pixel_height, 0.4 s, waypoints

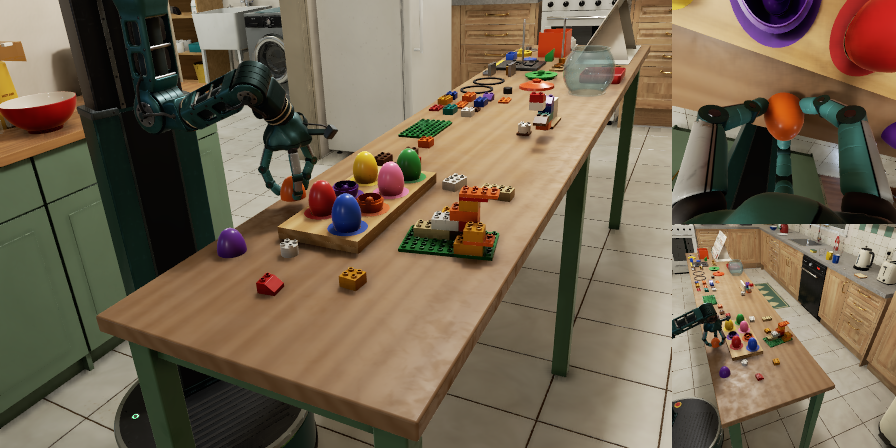R -124 445 1169, 0 100 0, -68 0 -73, 43, tips 0 -29 152, 25 15 152, -27 16 152. Base. Camera 487, -3 41 91, 100 8 0

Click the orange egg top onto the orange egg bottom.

R329146142500533500485t500520492i475486487m525486487
